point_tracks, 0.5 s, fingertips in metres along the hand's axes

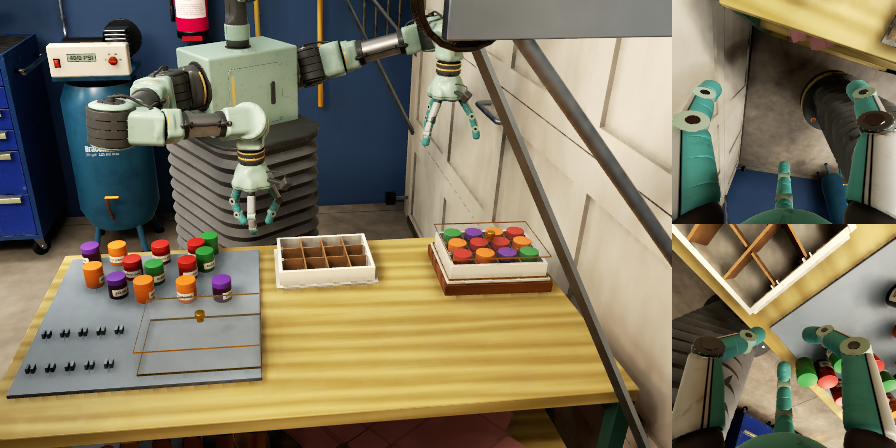R -185 -4 1506, 0 89 45, -87 22 -44, 49, tips 0 -32 146, 28 16 146, -29 16 147. L 271 -232 1660, -1 89 45, -62 35 -70, 142, tips 0 82 147, 71 -41 147, -71 -41 147. Base. Camera 769, 0 -89 -45
0: (251.5, 172.8, 1.452)
1: (268.3, 218.0, 1.521)
2: (240.5, 224.7, 1.491)
3 thumb: (0.000, -0.032, 0.146)
4 index: (0.028, 0.016, 0.146)
5 middle: (-0.029, 0.016, 0.147)
10: (446.1, 84.6, 1.606)
11: (425.3, 139.7, 1.603)
12: (457.9, 123.7, 1.716)
13 thumb: (0.000, 0.082, 0.147)
14 index: (0.071, -0.041, 0.147)
15 middle: (-0.071, -0.041, 0.147)
base: (0.000, 0.000, 0.000)

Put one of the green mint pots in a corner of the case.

0: (203.9, 175.3, 1.469)
1: (220.7, 218.7, 1.544)
2: (195.3, 227.7, 1.502)
3 thumb: (0.000, -0.033, 0.146)
4 index: (0.028, 0.016, 0.147)
5 middle: (-0.029, 0.017, 0.147)
10: (445.9, 84.5, 1.605)
11: (425.1, 139.7, 1.602)
12: (457.7, 123.6, 1.716)
